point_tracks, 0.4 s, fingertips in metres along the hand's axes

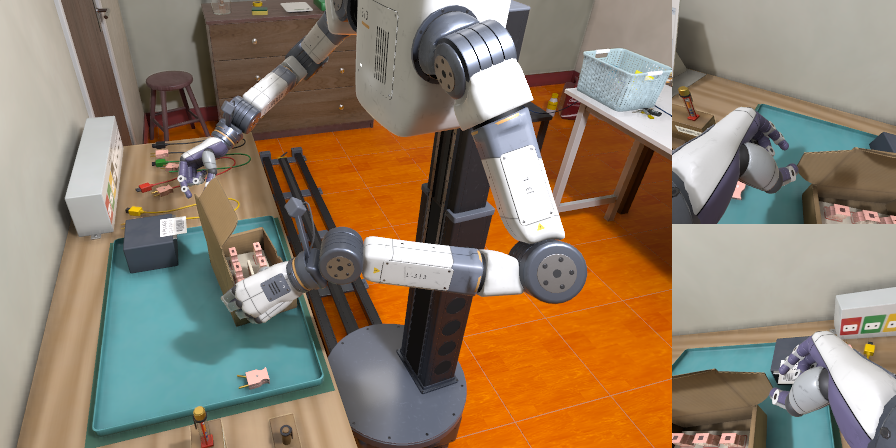R -321 -73 1155, 5 98 -20, -100 4 -6, 11, tips 15 28 124, 15 65 125, 6 43 74, -10 40 66, -21 39 60. L -175 123 890, -52 23 82, 72 -40 57, 11, tips 15 -28 124, 15 -66 125, 6 -43 74, -10 -40 66, -21 -39 59. Base. Camera 792, 1 -81 -59
0: (196.1, 142.2, 1.180)
1: (202.7, 191.1, 1.156)
2: (189.2, 191.6, 1.154)
3 thumb: (0.015, 0.028, 0.124)
4 index: (0.015, 0.065, 0.125)
5 middle: (0.006, 0.043, 0.074)
6 ring: (-0.010, 0.040, 0.066)
7 little: (-0.021, 0.039, 0.060)
10: (264.2, 283.2, 0.792)
11: (244.0, 287.7, 0.899)
12: (229.6, 296.1, 0.881)
13 thumb: (0.015, -0.028, 0.124)
14 index: (0.015, -0.066, 0.125)
15 middle: (0.006, -0.043, 0.074)
16 ring: (-0.010, -0.040, 0.066)
17 little: (-0.021, -0.039, 0.059)
base: (0.000, 0.000, 0.000)

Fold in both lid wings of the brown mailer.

0: (193.5, 143.5, 1.175)
1: (200.5, 192.6, 1.152)
2: (186.7, 193.1, 1.149)
3 thumb: (0.015, 0.028, 0.125)
10: (262.2, 277.6, 0.802)
11: (241.8, 282.2, 0.909)
12: (227.4, 290.6, 0.891)
